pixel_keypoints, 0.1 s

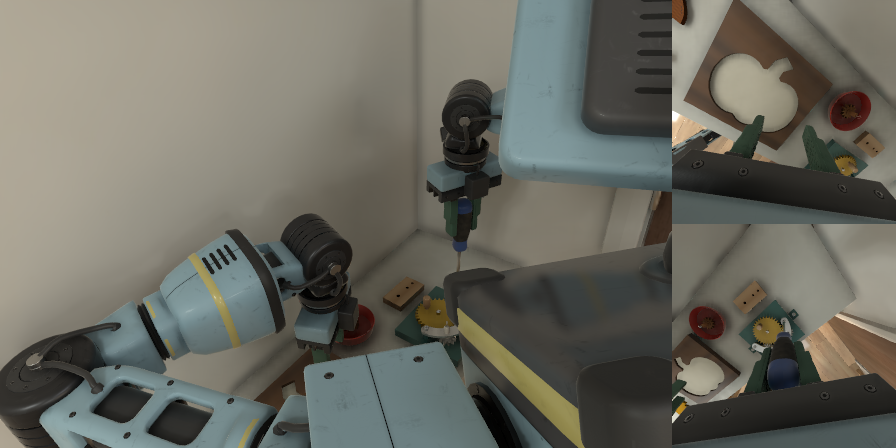R 214 1 855, 9 82 57, 93 -28 25, 29. L -8 192 754, 8 77 63, 27 -63 73, 54. Base. Camera 695, -9 -82 -56

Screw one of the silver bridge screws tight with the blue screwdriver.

R628406501621503501627494501 L486608500 B500500500
